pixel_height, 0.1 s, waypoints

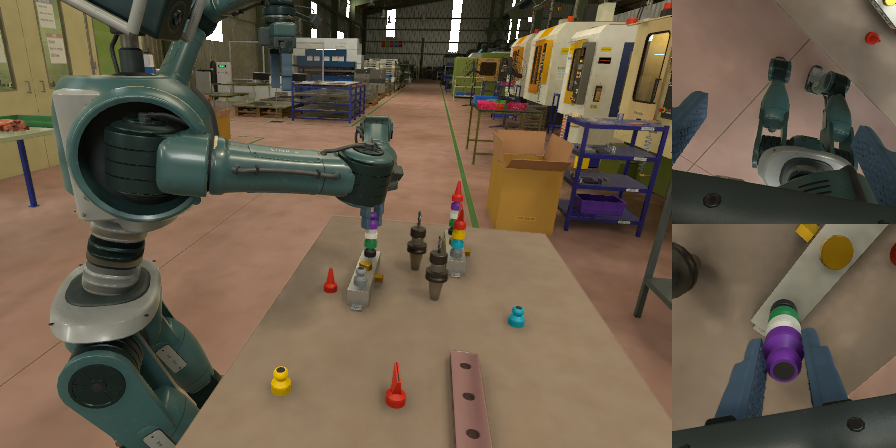R 89 336 963, 0 100 -1, -77 -1 -64, 27. L -122 40 1033, 0 100 0, 31 0 -95, 110. Base. Camera 457, 1 34 94, 100 -2 0

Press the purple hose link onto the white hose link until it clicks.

R371217130500500500522 L280083416 B500500500
